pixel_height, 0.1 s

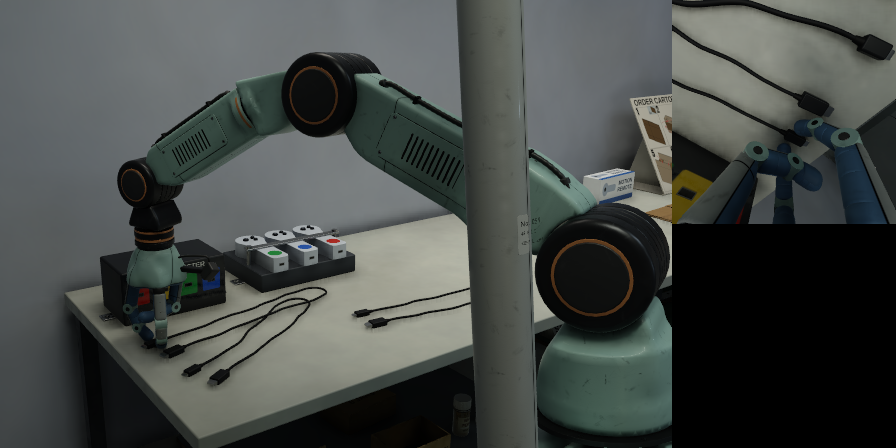R -275 509 1078, 0 100 0, -69 0 -73, 31, tips 0 28 103, 19 11 146, -18 10 147. Base. Camera 525, 0 29 96, 100 -1 0

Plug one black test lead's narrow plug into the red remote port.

R159333016500500500490t500500500i491495501m507495500 B500500500
